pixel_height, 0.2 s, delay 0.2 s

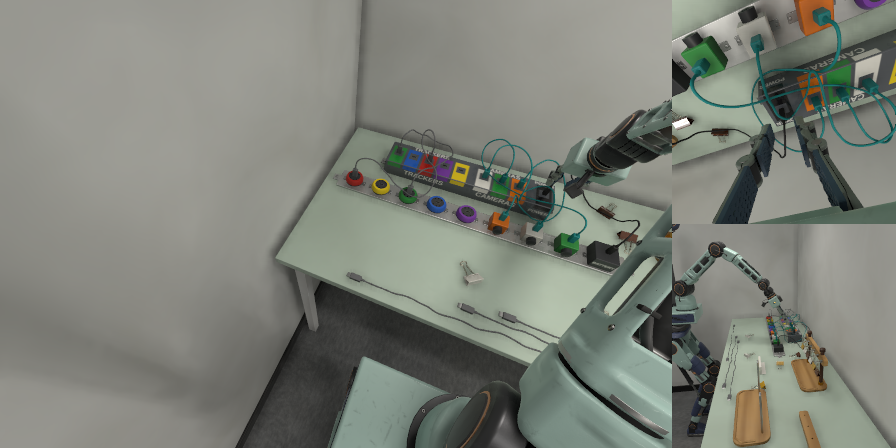R 577 568 534, 24 86 44, -87 -1 49, 31. Base. Camera 725, 0 82 58, 100 0 0

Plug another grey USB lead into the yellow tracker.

R558186182479524514503 B500500500
